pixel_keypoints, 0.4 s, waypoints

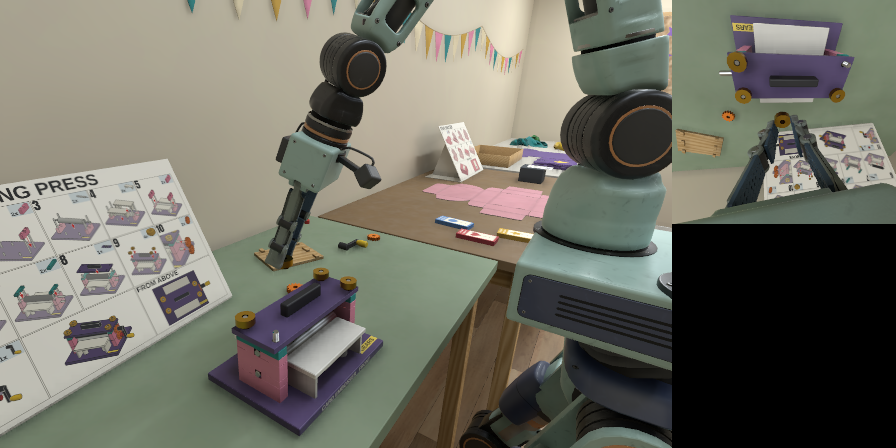R -82 39 591, -36 84 39, -29 30 -91, 24. Base. Camera 1203, 3 -94 -33

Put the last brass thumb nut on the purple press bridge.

R490452268456580254453591281 B500500500
